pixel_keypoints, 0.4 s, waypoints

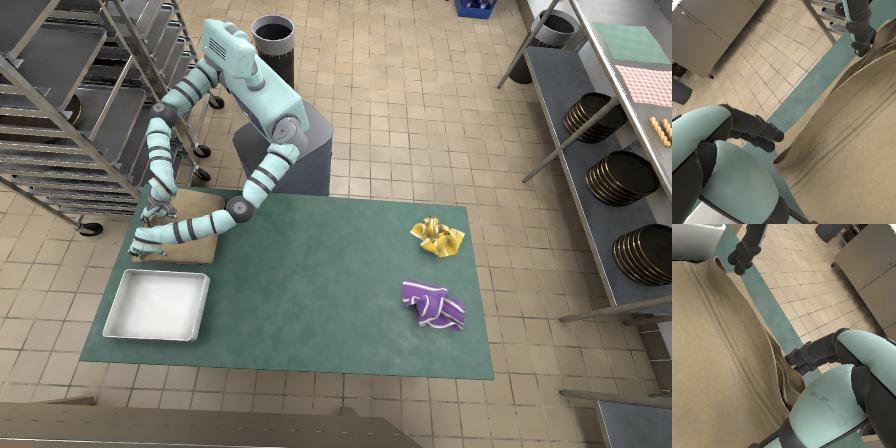R -670 -14 1152, 1 44 90, -95 28 -13, 81, tips 13 -11 103, 18 89 104, 3 89 105. L -677 107 1093, 0 44 90, 100 6 -3, 81, tips 13 11 103, 18 -89 104, 3 -90 105. Base. Camera 1147, 7 -43 -90

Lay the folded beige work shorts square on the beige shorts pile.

R310470498339489500312499495t500500500i500501499m500500500 L297523498330544501302540496t500500500i500500501m500500500 B500500500
